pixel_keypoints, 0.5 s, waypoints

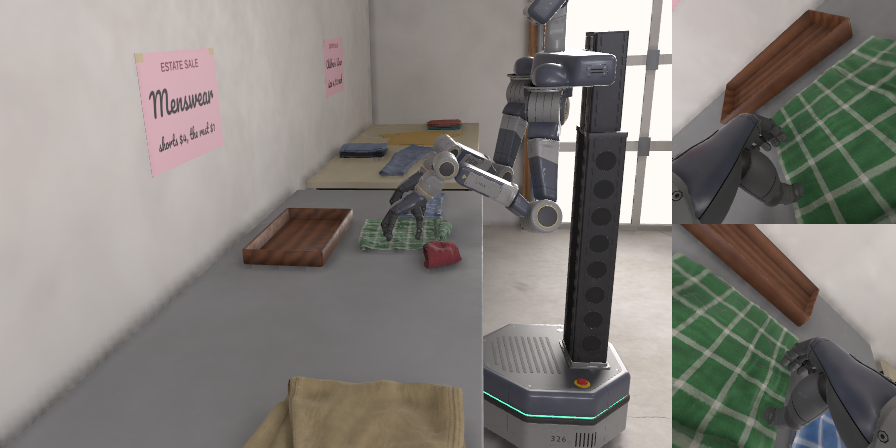R 238 -38 1962, 3 95 31, -99 -3 17, 63, tips 15 8 124, 21 86 126, 4 86 125, -13 87 122, -27 89 109. L 196 31 1742, 3 95 31, 98 2 -18, 63, tips 15 -8 124, 21 -86 125, 4 -86 125, -13 -87 122, -28 -89 109. Base. Camera 1357, -5 -95 -30

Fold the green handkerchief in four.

R572429501586483500557481501t500500500i500500500m500500500r500500500l500500500 L567456501582517500550516501t500500500i500500500m500500500r500500500l500500500 B500500500
